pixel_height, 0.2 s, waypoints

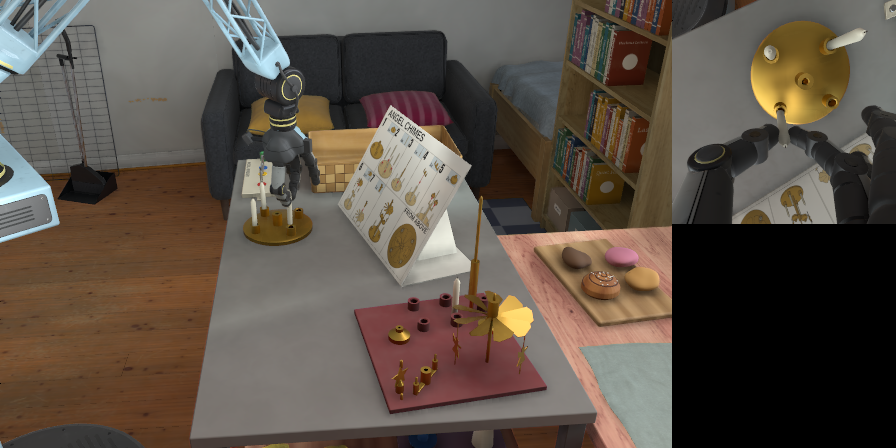R -127 677 1399, 1 100 7, 35 -7 93, 7, tips 0 -17 175, 30 95 177, 0 13 177, -30 94 176. Camera 798, -1 48 88, 100 2 0

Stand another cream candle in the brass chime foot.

R288195115500500500493t500509496i500500500m500485494
